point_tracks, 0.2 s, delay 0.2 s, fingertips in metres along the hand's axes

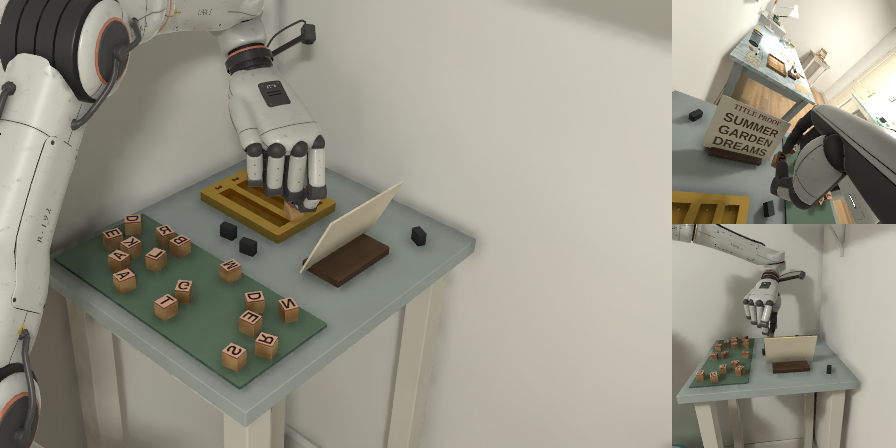R -62 -26 1236, -2 87 49, 51 43 -75, 7, tips 25 47 155, 25 86 157, 9 64 90, -15 60 80, -31 59 72. Camera 769, 6 -83 -55
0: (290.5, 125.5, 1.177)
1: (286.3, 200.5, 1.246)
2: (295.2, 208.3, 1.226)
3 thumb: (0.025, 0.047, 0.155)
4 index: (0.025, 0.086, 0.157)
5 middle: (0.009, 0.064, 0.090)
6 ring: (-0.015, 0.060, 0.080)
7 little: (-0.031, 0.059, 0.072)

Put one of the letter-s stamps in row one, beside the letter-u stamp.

0: (316.9, 118.1, 1.192)
1: (314.4, 193.6, 1.258)
2: (325.9, 197.0, 1.249)
3 thumb: (0.025, 0.051, 0.153)
4 index: (0.026, 0.083, 0.155)
6 ring: (-0.015, 0.061, 0.080)
7 little: (-0.030, 0.059, 0.072)
